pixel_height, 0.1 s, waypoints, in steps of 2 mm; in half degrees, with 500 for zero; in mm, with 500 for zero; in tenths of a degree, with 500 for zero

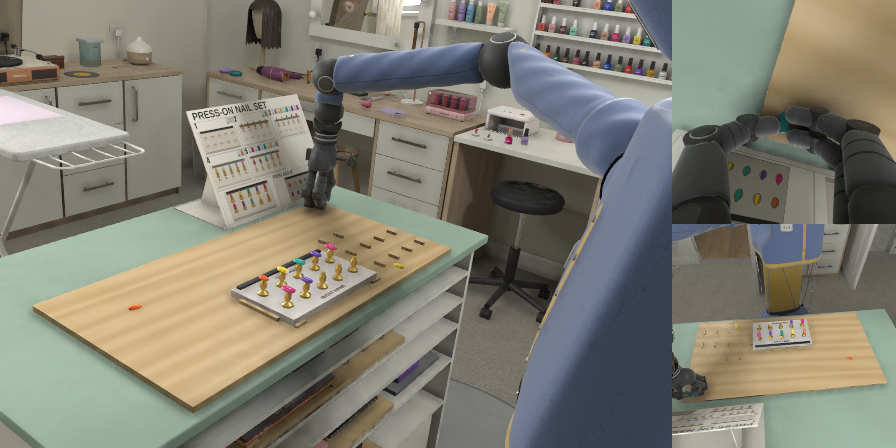R 14 628 1679, -1 100 0, -34 0 -94, 6, tips 0 -16 158, 15 11 160, -15 14 160. Base. Camera 1443, 4 37 93, 100 -9 0

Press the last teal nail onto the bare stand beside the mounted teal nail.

R318205408500500500497t500502499i500500500m500498499 B500500500
